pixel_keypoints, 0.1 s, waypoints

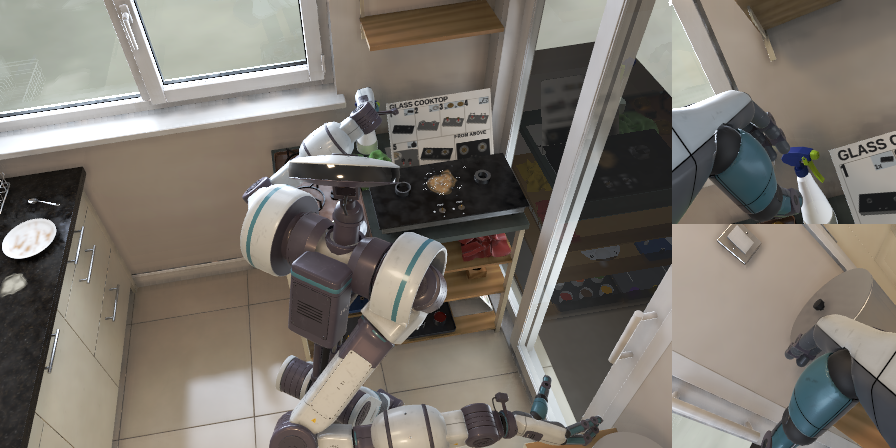R 583 443 1441, 73 -43 54, 67 59 -44, 119, tips 21 -14 152, 30 130 154, 6 130 155. L 133 -424 2156, 21 19 96, 29 93 -24, 50, tips 21 -23 153, 30 -93 155, 6 -93 155. Base. Camera 1660, -8 -66 -74

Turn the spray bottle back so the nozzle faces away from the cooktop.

R706808499708733500756794500t500500500i500500500m500500500 L539299510540338508538309510t500500500i500499500m500500500 B500500500
